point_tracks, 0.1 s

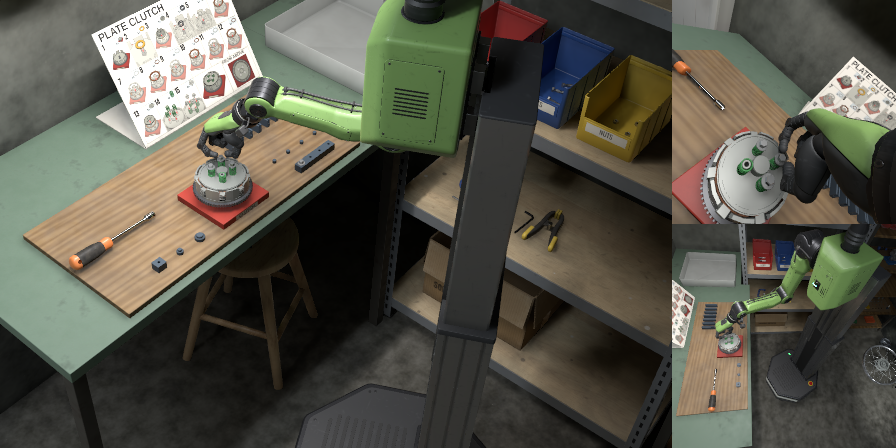R -258 -151 2112, -3 73 69, -88 -34 33, 1, tips 10 35 106, 26 58 108, 7 44 70, -10 42 62. Base. Camera 2317, 4 -73 -69
0: (218.1, 113.9, 2.029)
1: (225.0, 158.1, 2.108)
2: (217.2, 155.1, 2.115)
3: (0.010, 0.035, 0.106)
4: (0.026, 0.058, 0.108)
5: (0.007, 0.044, 0.070)
6: (-0.010, 0.042, 0.062)
base: (0.000, 0.000, 0.000)

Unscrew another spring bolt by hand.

0: (217.9, 113.9, 2.029)
1: (225.5, 158.2, 2.107)
2: (216.4, 154.8, 2.115)
3: (0.019, 0.033, 0.106)
4: (0.018, 0.061, 0.108)
5: (0.007, 0.044, 0.069)
6: (-0.010, 0.042, 0.061)
